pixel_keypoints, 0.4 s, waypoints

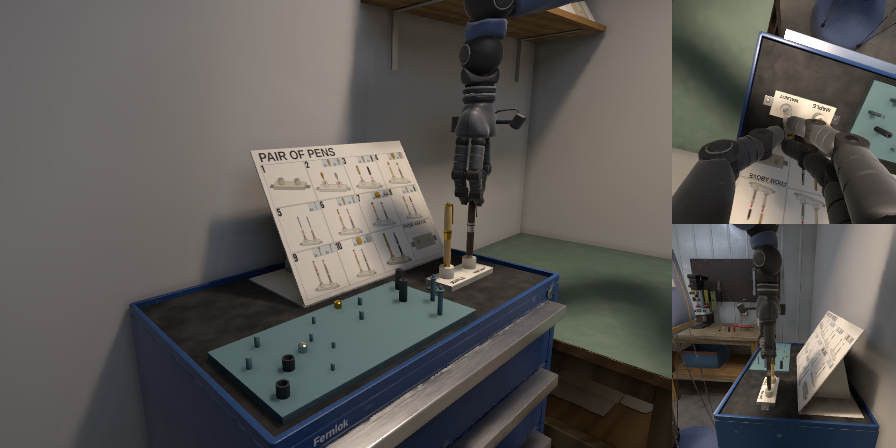R 277 -60 854, 2 97 24, -59 21 -78, 0, tips 0 -12 177, 15 11 178, -15 8 178. Base. Camera 312, -2 -97 -23

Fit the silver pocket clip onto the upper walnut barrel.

R639363500638452509632456492t500493500i500512500m500513500
